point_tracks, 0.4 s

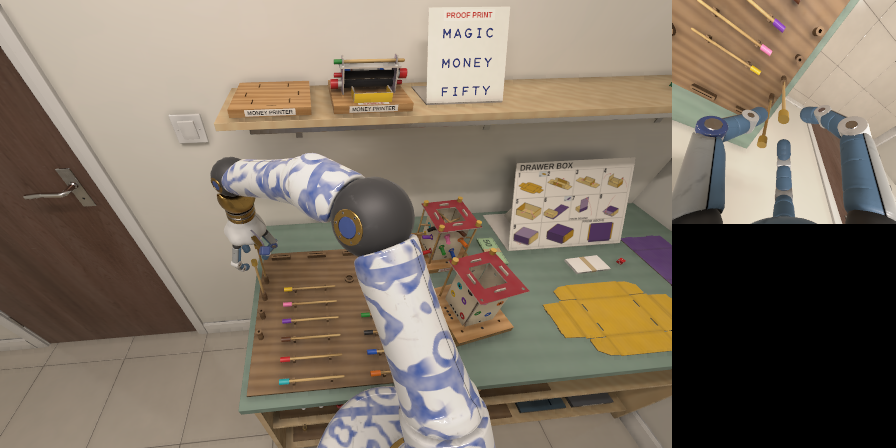R -211 82 728, -6 68 73, -99 8 -15, 44, tips 0 -30 147, 26 15 146, -26 15 146. Base. Head -2 43. Camera 1564, 0 -73 -68
0: (243.1, 223.0, 0.641)
1: (264.4, 254.1, 0.733)
2: (238.4, 256.5, 0.723)
3: (0.000, -0.030, 0.147)
4: (0.026, 0.015, 0.146)
5: (-0.026, 0.015, 0.146)
base: (0.000, 0.000, 0.000)
head: (-0.028, 0.752)

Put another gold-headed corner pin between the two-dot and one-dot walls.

0: (245.0, 228.9, 0.654)
1: (263.6, 258.8, 0.746)
2: (242.2, 260.9, 0.738)
3: (0.000, -0.023, 0.147)
4: (0.022, 0.013, 0.146)
5: (-0.022, 0.013, 0.146)
